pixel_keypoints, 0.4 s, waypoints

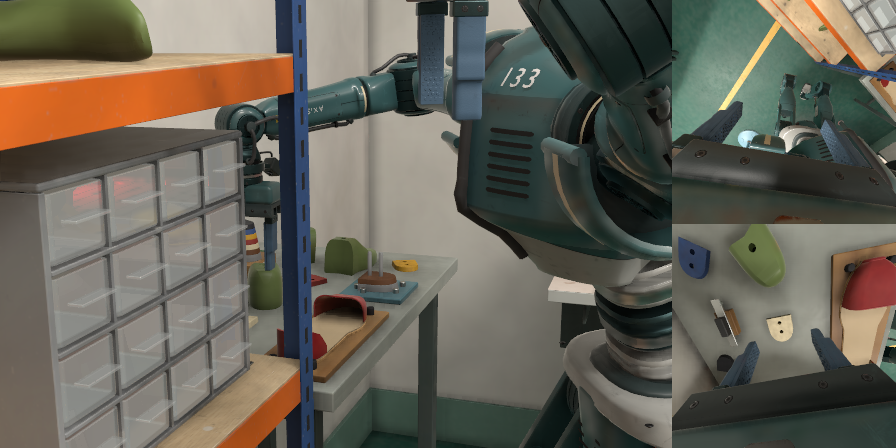R -141 55 1389, 1 98 22, 96 6 -28, 73. L 88 -101 716, 1 97 23, -11 -23 97, 110. Base. Camera 460, -1 -98 -22

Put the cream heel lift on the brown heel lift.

R397459497373570499428578496 L612106500 B500500500
